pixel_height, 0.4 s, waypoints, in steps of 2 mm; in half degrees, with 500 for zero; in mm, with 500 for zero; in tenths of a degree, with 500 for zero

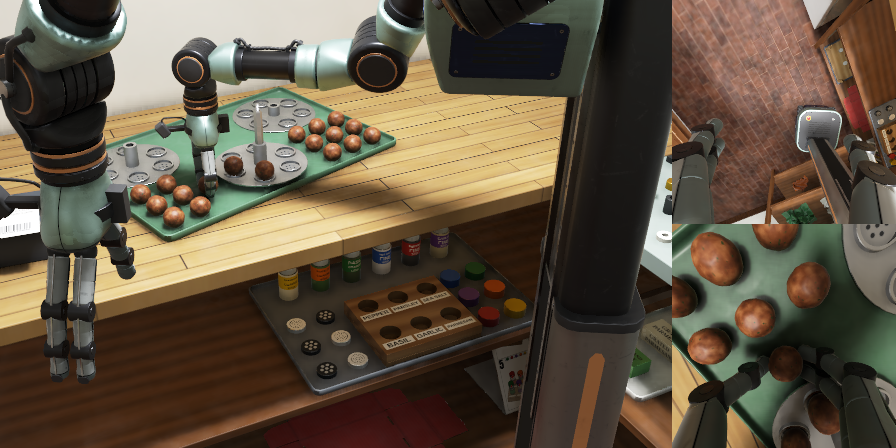R -239 734 1339, 0 100 0, -26 0 97, 28, tips 0 -22 145, 12 23 146, -12 22 146. L -220 467 608, 0 100 0, 9 0 100, 126, tips 0 75 145, 12 -74 147, -12 -74 147. Base. Camera 1620, 0 52 85, 100 1 0

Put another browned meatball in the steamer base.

R204168455500496500485t500508497i500492498m500493498 L100311576500500500500 B500500500
